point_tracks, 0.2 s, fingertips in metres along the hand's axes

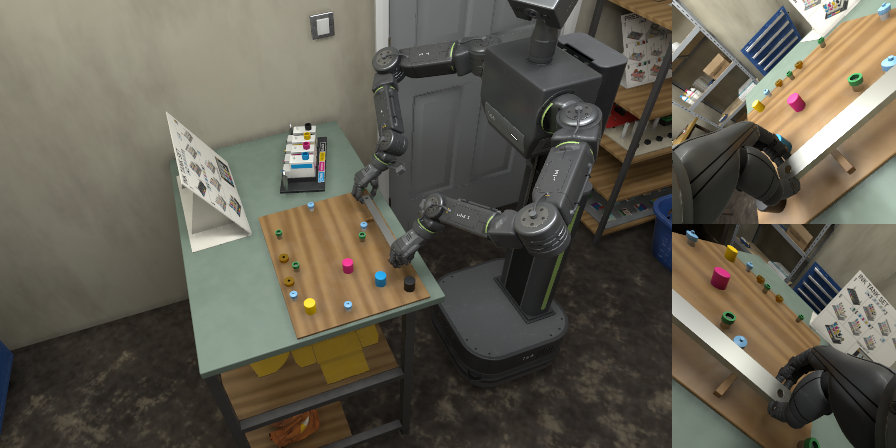R 97 -83 1629, 8 72 69, -95 26 -17, 19, tips 13 24 104, 21 55 105, 6 55 105, -8 33 50, -18 33 45. L 187 104 1423, 7 72 69, 95 -26 18, 19, tips 12 -23 104, 19 -54 105, 5 -54 105, -8 -33 49, -18 -33 45. Base. Camera 1127, -7 -72 -69
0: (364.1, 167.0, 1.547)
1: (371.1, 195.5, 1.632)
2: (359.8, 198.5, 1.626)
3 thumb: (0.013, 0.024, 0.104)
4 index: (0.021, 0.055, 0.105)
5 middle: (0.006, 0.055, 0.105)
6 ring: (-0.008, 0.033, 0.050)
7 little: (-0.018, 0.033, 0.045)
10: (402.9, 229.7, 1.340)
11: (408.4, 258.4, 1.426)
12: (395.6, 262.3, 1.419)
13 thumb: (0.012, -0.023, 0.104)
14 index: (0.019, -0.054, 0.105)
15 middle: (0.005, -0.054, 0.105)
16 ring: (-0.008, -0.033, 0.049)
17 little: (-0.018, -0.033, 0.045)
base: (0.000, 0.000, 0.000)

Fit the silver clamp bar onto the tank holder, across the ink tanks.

0: (363.6, 153.0, 1.510)
1: (368.6, 183.4, 1.595)
2: (361.5, 185.3, 1.591)
3 thumb: (0.015, 0.047, 0.095)
4 index: (0.019, 0.042, 0.101)
5 middle: (0.005, 0.046, 0.101)
6 ring: (-0.009, 0.034, 0.048)
7 little: (-0.018, 0.034, 0.043)
10: (403.4, 215.1, 1.304)
11: (406.6, 246.3, 1.389)
12: (398.5, 248.7, 1.384)
13 thumb: (0.015, -0.045, 0.096)
14 index: (0.018, -0.043, 0.102)
15 middle: (0.004, -0.044, 0.100)
16 ring: (-0.008, -0.034, 0.048)
17 little: (-0.018, -0.034, 0.044)
